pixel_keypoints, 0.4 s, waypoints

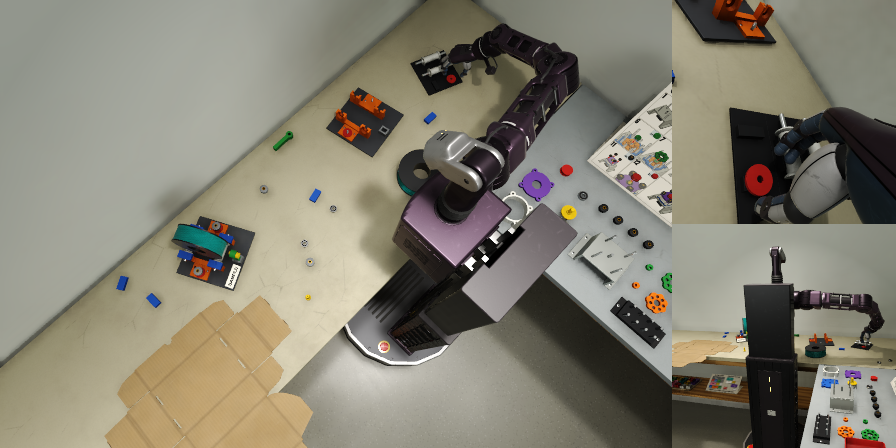R 375 -481 1463, 1 29 96, -96 -27 9, 40, tips 12 13 105, 20 66 106, 6 66 105, -8 34 56, -18 32 50. Base. Camera 1305, -1 -29 -96

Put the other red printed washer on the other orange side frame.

R623245518624284516603277517t500500500i500500500m500500500r500500500l500500500 B500500500
